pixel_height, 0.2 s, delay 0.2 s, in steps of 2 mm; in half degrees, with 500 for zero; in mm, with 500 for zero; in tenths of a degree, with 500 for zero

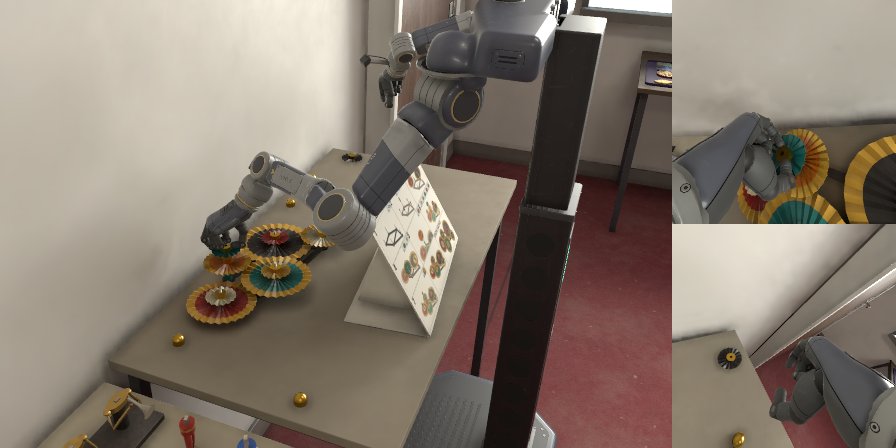R 153 733 1980, 0 100 0, -16 0 99, 19, tips 17 23 106, 17 71 108, 6 44 74, -10 40 66, -22 39 60. L -256 849 1332, 0 100 1, 99 0 17, 11, tips 16 -29 107, 18 -64 108, 6 -45 63, -10 -43 56, -22 -42 51. Base. Camera 1735, 0 50 86, 100 0 0

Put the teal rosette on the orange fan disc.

R385104501500500500501t500500500i500500500m500500500r500500500l500500500 L225253438500500500489t499497498i501507497m500501501r499500500l500500500 B500500500
